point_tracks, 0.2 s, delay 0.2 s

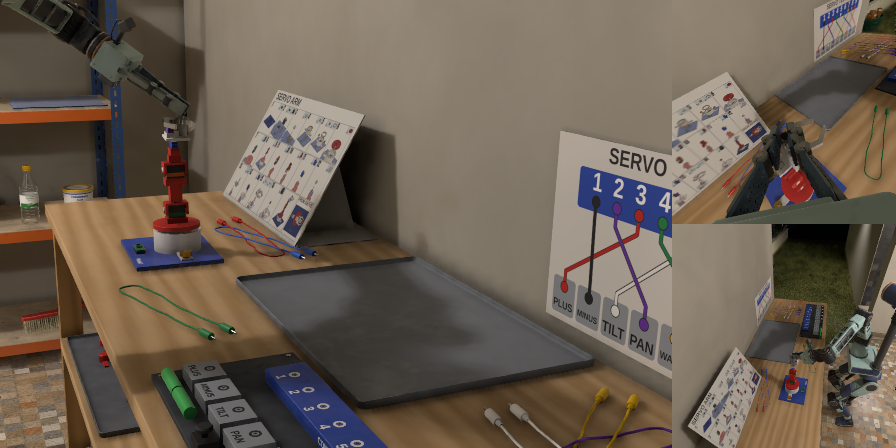R -325 -245 1767, 81 59 3, -15 24 -96, 13. Base. Camera 540, 1 -97 -25
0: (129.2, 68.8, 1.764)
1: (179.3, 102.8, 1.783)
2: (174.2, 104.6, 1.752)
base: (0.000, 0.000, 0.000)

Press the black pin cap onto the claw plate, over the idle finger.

0: (129.8, 75.7, 1.768)
1: (178.6, 110.3, 1.781)
2: (175.5, 111.4, 1.762)
